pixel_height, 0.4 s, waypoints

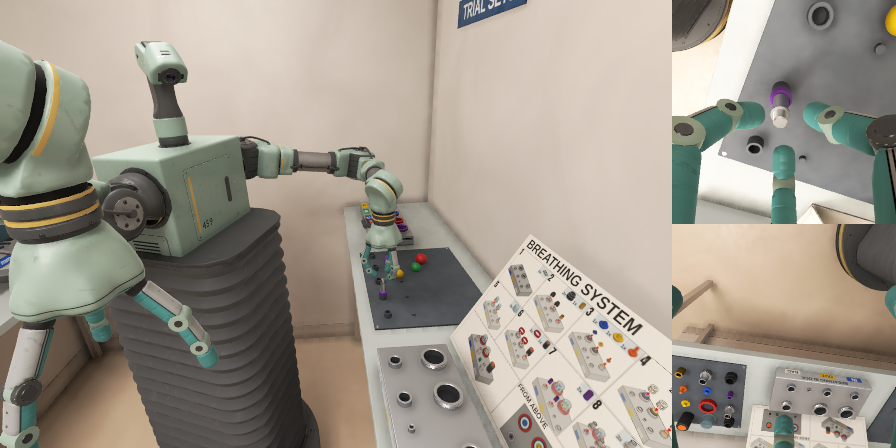R -220 246 250, 0 100 0, 31 0 95, 142, tips 0 -82 147, 71 41 147, -71 41 147. L 104 499 826, 0 100 0, 55 0 83, 33, tips 0 24 147, 21 -12 146, -21 -12 147. Base. Camera 583, -2 39 92, 100 5 0

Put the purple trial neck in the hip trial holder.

R117370336 L382289030500500500501t500500500i500500500m499499500 B500500500
